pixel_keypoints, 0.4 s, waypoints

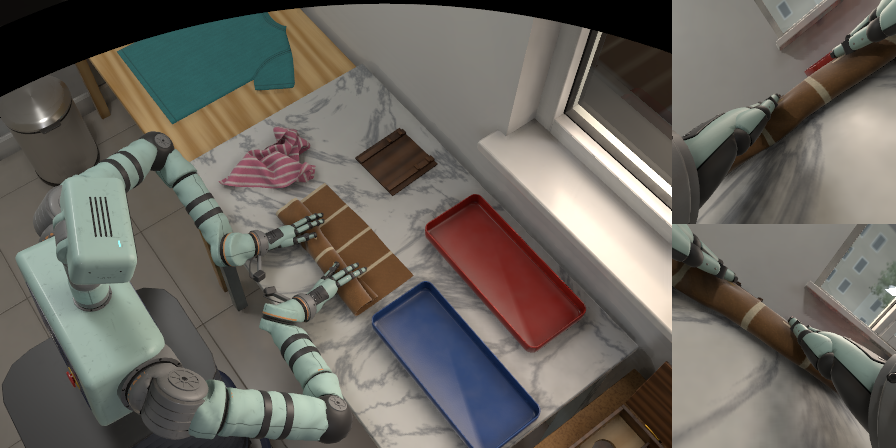R -3 154 1900, 31 8 95, 77 -61 -20, 24, tips 48 88 61, 22 121 81, 3 129 85. L -83 54 1962, 52 34 79, -66 74 12, 24, tips 47 -88 62, 23 -121 81, 4 -128 86. Base. Camera 1694, -4 -51 -86

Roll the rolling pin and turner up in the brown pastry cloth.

R501574505509586505525566504t500499502i500499501m500499501 L458487506479522505490504505t499501501i500500499m500501501 B500500500
